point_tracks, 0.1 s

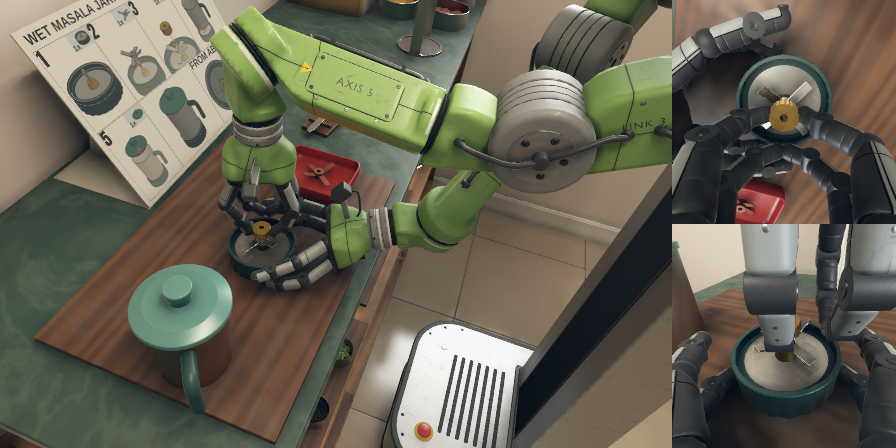R -98 31 703, -98 15 13, -1 -71 71, 126, tips 18 -73 147, 18 70 148, -18 56 145, -18 -51 146. L -105 -7 692, -7 69 72, -100 -8 -2, 19, tips 19 18 146, 18 -18 146, -18 -6 142, -18 5 142. Base. Camera 568, 7 -70 -71
0: (349.0, 232.5, 0.688)
1: (264.2, 283.6, 0.651)
2: (272.8, 210.0, 0.755)
3: (0.018, -0.073, 0.147)
4: (0.018, 0.070, 0.148)
5: (-0.018, 0.056, 0.145)
6: (-0.018, -0.051, 0.146)
10: (258.7, 152.0, 0.606)
11: (248.7, 217.2, 0.692)
12: (275.8, 219.4, 0.692)
13: (0.019, 0.018, 0.146)
14: (0.018, -0.018, 0.146)
15: (-0.018, -0.006, 0.142)
16: (-0.018, 0.005, 0.142)
base: (0.000, 0.000, 0.000)

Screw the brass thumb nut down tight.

0: (349.9, 234.2, 0.693)
1: (266.2, 285.6, 0.658)
2: (274.3, 212.1, 0.761)
3: (0.018, -0.073, 0.148)
5: (-0.018, 0.031, 0.145)
6: (-0.018, -0.028, 0.145)
10: (264.9, 154.3, 0.605)
11: (260.8, 216.7, 0.695)
12: (274.4, 223.7, 0.687)
13: (0.018, 0.003, 0.141)
14: (0.018, 0.004, 0.138)
15: (-0.018, 0.001, 0.139)
16: (-0.018, -0.003, 0.138)
